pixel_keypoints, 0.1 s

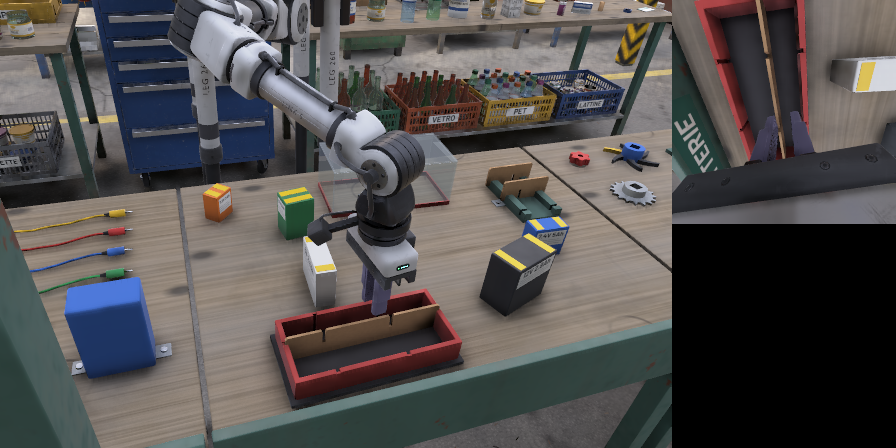R 55 108 752, -4 81 59, -42 -55 72, 19. Base. Camera 1413, 4 -80 -59

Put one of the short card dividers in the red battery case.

R569456532570568531548546528 B500500500
